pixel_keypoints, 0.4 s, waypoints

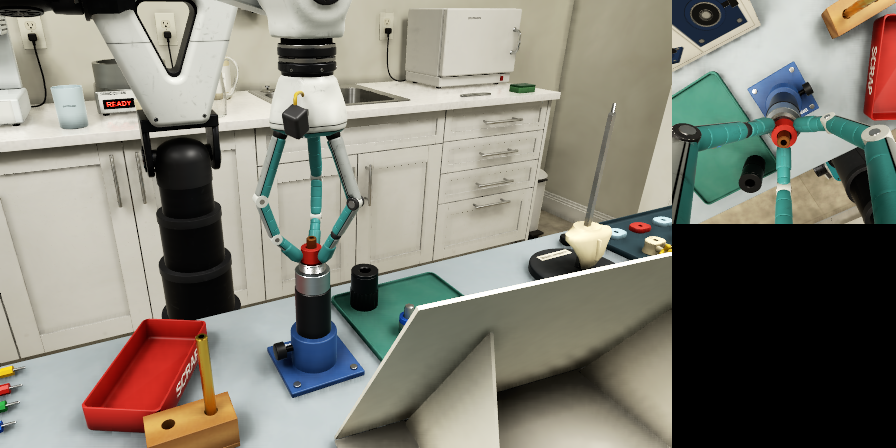R -29 30 587, 0 92 40, -82 -23 53, 21, tips 0 -17 199, 15 9 199, -15 8 199. Base. Camera 432, 0 -92 -40

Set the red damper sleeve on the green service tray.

R472365486483518496466511480t500517494i477487491m522488491
